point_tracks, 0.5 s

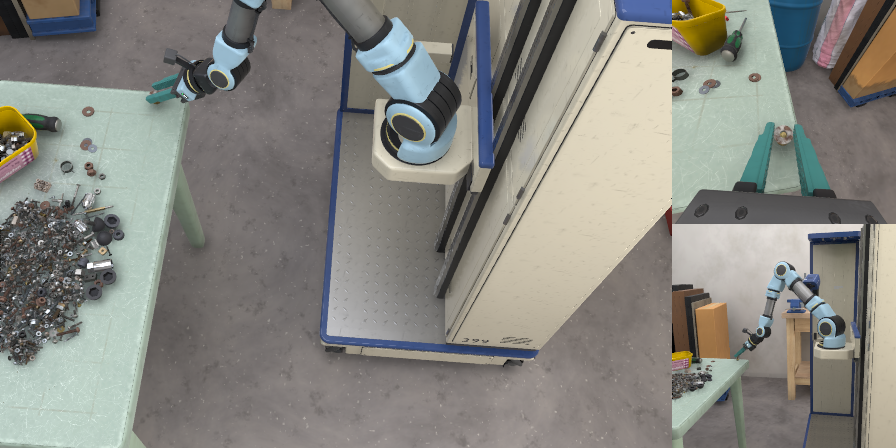R -402 -292 1698, -76 9 64, 27 -86 44, 26. Camera 1440, 4 -45 -89
0: (188.6, 80.3, 1.621)
1: (150.2, 99.5, 1.688)
2: (157.8, 83.4, 1.708)

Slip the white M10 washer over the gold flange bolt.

0: (189.7, 85.5, 1.636)
1: (152.2, 103.0, 1.705)
2: (158.5, 89.7, 1.722)
